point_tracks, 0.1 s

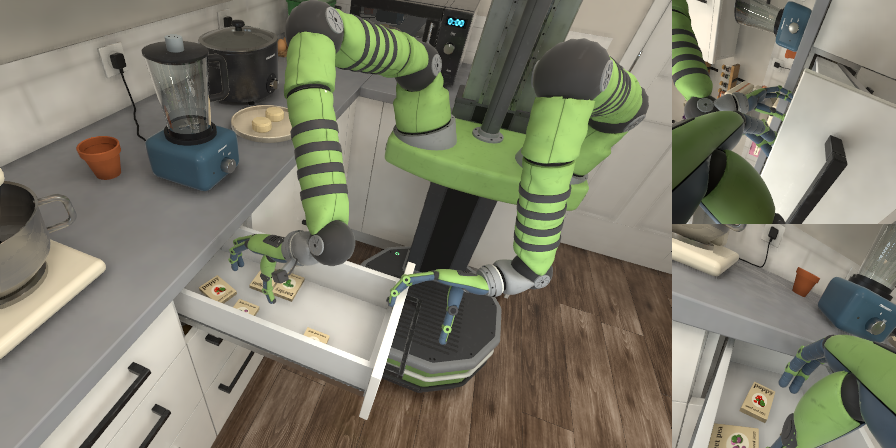R -171 120 785, -34 67 65, -73 -63 27, 92, tips 15 -13 143, 23 94 144, 6 95 144. L 174 201 779, -62 78 6, 78 62 10, 118, tips 15 28 141, 23 -113 143, 6 -113 143. Camera 747, 8 -75 -65
0: (266.6, 243.8, 0.707)
1: (272.0, 298.2, 0.770)
2: (236.6, 262.4, 0.800)
3: (0.015, -0.013, 0.143)
4: (0.023, 0.094, 0.144)
5: (0.006, 0.095, 0.144)
10: (454.8, 275.0, 0.771)
11: (442.7, 338.5, 0.785)
12: (392.7, 299.4, 0.772)
13: (0.015, 0.028, 0.141)
14: (0.023, -0.113, 0.143)
15: (0.006, -0.113, 0.143)

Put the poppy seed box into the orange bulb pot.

0: (257.4, 253.8, 0.732)
1: (266.5, 302.9, 0.802)
2: (232.7, 268.4, 0.832)
10: (470.3, 280.6, 0.765)
11: (457.9, 344.6, 0.779)
12: (407.6, 305.3, 0.766)
13: (0.015, 0.027, 0.141)
14: (0.023, -0.109, 0.144)
15: (0.006, -0.109, 0.144)
